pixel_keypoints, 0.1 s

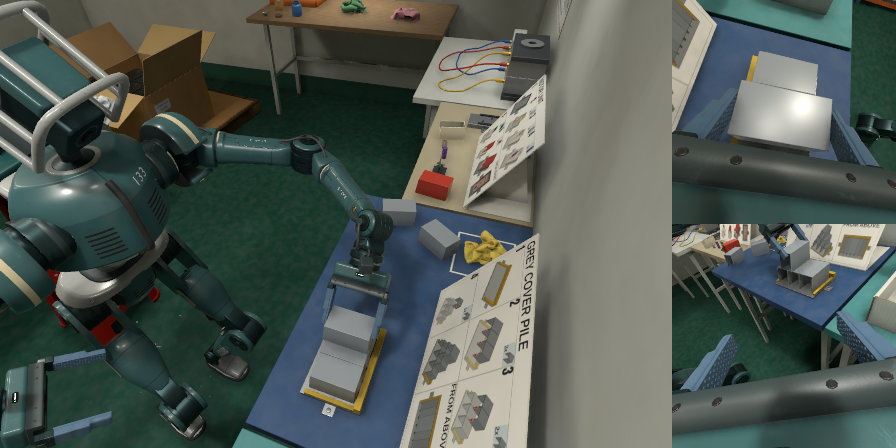R -386 265 647, 85 -8 53, 47 59 -66, 110. L 29 206 803, -24 97 0, -93 -22 29, 95. Base. Camera 826, -4 -72 -70

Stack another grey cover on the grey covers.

R172775500 L527564503484636505544664500 B500500500
